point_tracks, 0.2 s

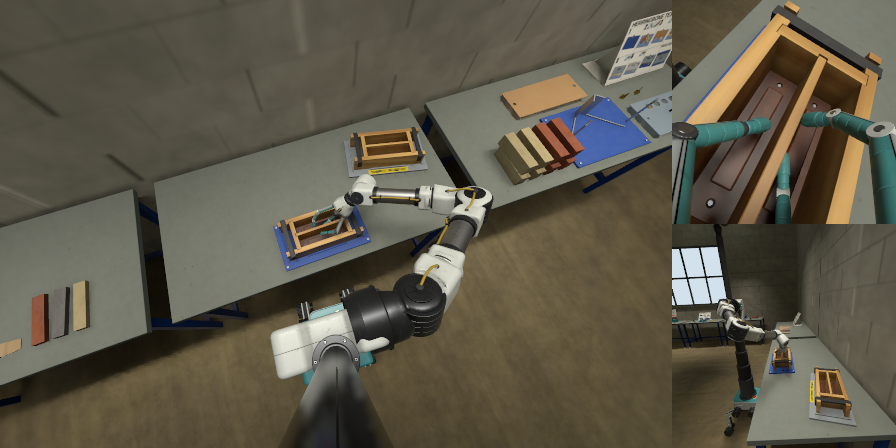R -67 19 1168, -60 54 59, -38 -84 39, 40, tips 0 -23 198, 25 12 199, -24 13 199. Base. Camera 1155, 0 -36 -93
0: (336.0, 211.8, 1.097)
1: (321.9, 233.2, 1.157)
2: (317.1, 221.6, 1.180)
3: (0.000, -0.023, 0.198)
4: (0.025, 0.012, 0.199)
5: (-0.024, 0.013, 0.199)
base: (0.000, 0.000, 0.000)

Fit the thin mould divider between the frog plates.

0: (335.9, 211.8, 1.098)
1: (321.8, 233.0, 1.158)
2: (317.2, 221.9, 1.180)
3: (0.000, -0.025, 0.199)
4: (0.022, 0.012, 0.199)
5: (-0.022, 0.012, 0.199)
